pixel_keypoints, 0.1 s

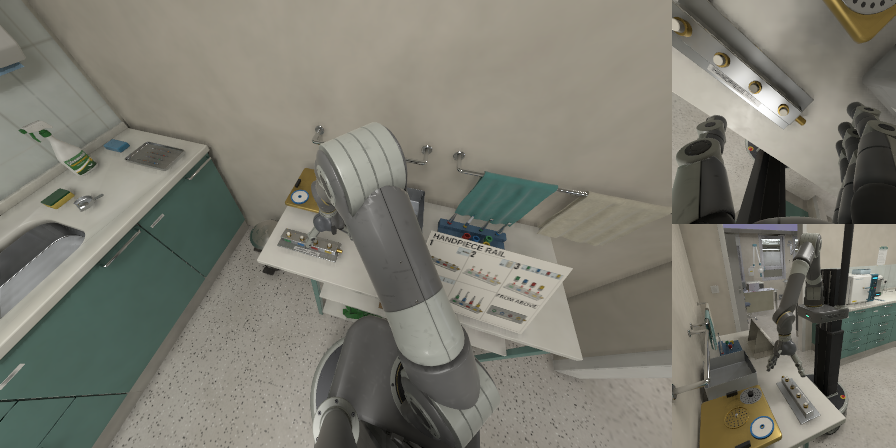R -27 57 923, 0 57 82, 93 -29 20, 152, tips 0 -91 176, 30 91 178, 0 88 179, -30 91 178. Base. Camera 904, 0 -57 -82

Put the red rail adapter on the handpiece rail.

R493492498475527499512509498t500507499i500491500m500493499r500492500 B500500500
